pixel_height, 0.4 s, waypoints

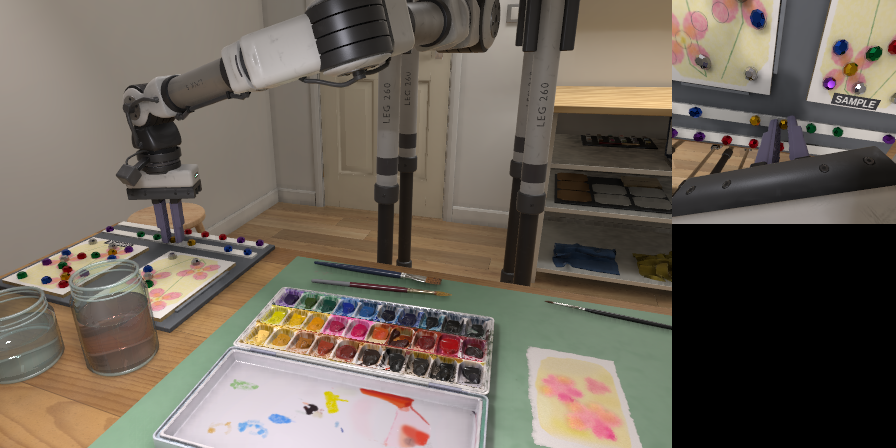R -296 325 777, 0 100 0, -100 0 1, 12. Base. Camera 350, -1 37 93, 100 3 0

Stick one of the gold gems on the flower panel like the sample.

R171227038500500500488 B500500500
